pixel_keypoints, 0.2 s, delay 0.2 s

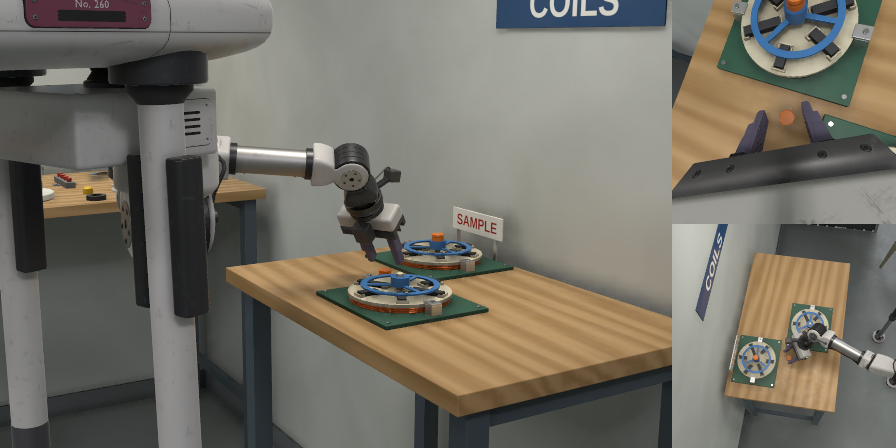R 92 60 1731, 30 71 64, 86 10 -51, 48. Base. Camera 441, 0 -98 -20

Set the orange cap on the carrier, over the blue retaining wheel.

R530491503532556502563562502 B500500500
